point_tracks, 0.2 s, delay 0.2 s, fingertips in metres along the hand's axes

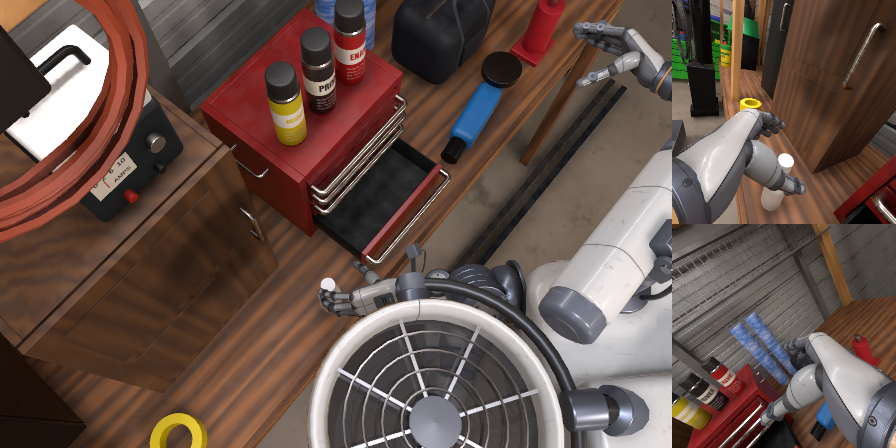R 461 -318 1072, -93 3 36, 8 -96 28, 96, tips 15 -12 123, 21 106 124, 4 106 125, -13 107 122, -28 104 102. L 11 122 1248, -62 -27 74, 72 -57 40, 88, tips 15 5 124, 21 -98 125, 4 -98 125, -12 -99 122, -28 -97 106. Camera 1432, -3 -36 -93
0: (653.3, 44.8, 1.029)
1: (582.1, 81.1, 1.056)
2: (579.6, 27.0, 1.088)
3 thumb: (0.015, -0.012, 0.123)
4 index: (0.021, 0.106, 0.124)
5 middle: (0.004, 0.106, 0.125)
6 ring: (-0.013, 0.107, 0.122)
7 little: (-0.028, 0.104, 0.102)
10: (377.1, 299.0, 1.160)
11: (357.4, 264.2, 1.270)
12: (321.9, 294.2, 1.226)
13 thumb: (0.015, 0.005, 0.124)
14 index: (0.021, -0.098, 0.125)
15 middle: (0.004, -0.098, 0.125)
16 ring: (-0.012, -0.099, 0.122)
17 little: (-0.028, -0.097, 0.106)

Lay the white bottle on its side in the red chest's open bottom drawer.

10: (379.2, 318.5, 1.205)
11: (363.3, 282.8, 1.317)
12: (331.4, 317.1, 1.288)
14 index: (0.021, -0.098, 0.126)
16 ring: (-0.013, -0.100, 0.122)
17 little: (-0.028, -0.100, 0.105)
